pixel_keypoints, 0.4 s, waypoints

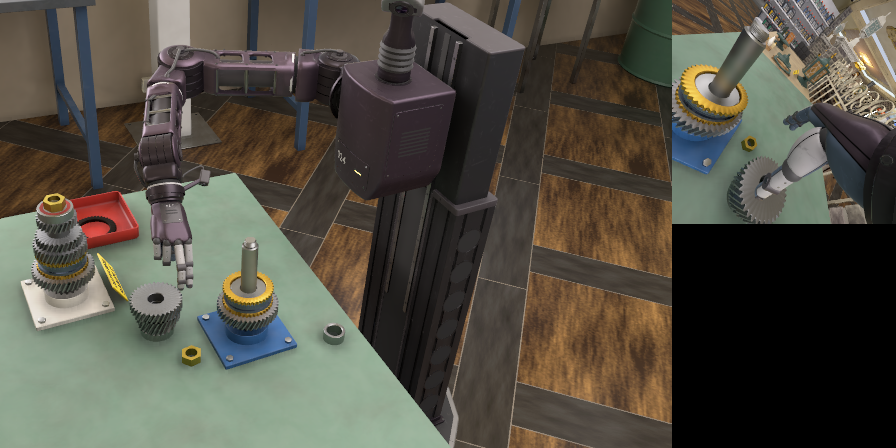R -271 78 1312, -10 90 42, 38 42 -82, 81, tips 13 -10 103, 20 89 104, 5 89 105, -8 34 55, -18 33 50. Base. Camera 992, 10 -81 -58

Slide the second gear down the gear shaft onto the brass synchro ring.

R359480524321549501342592508t500500500i500500500m500500500r500500499l501500499 B500500500
